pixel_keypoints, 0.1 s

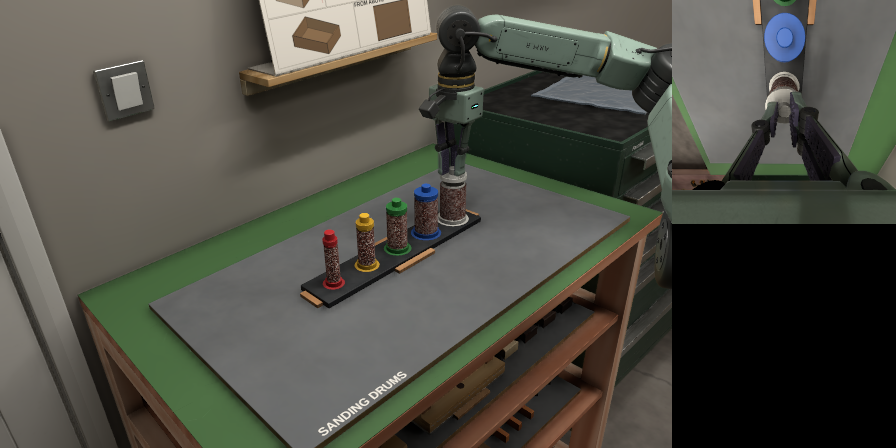R 222 -112 1086, 7 87 48, -65 -33 69, 14. Base. Camera 579, -7 -87 -48

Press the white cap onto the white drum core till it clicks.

R618323504622418505610412502 B500500500
